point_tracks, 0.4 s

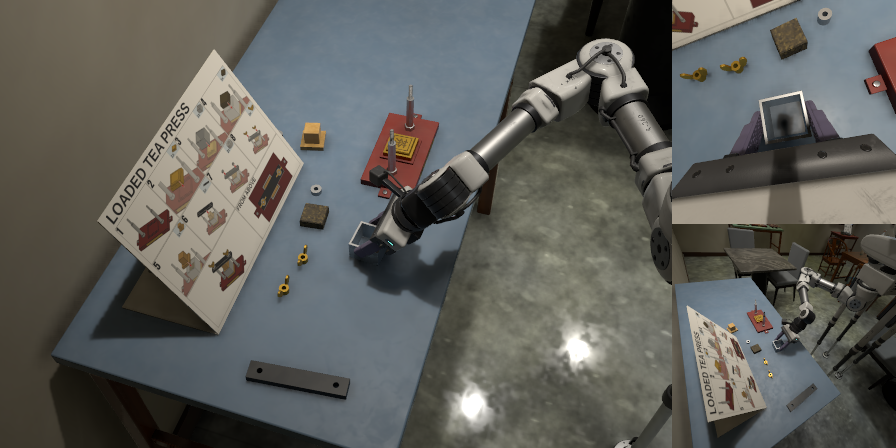R 60 25 1372, -49 33 80, 41 -73 55, 58. Base. Camera 1127, -6 -62 -78
0: (405.4, 214.3, 1.275)
1: (359.7, 252.4, 1.350)
2: (376.0, 221.1, 1.393)
base: (0.000, 0.000, 0.000)

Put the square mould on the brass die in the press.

0: (405.6, 212.1, 1.271)
1: (360.7, 248.4, 1.348)
2: (375.0, 221.0, 1.386)
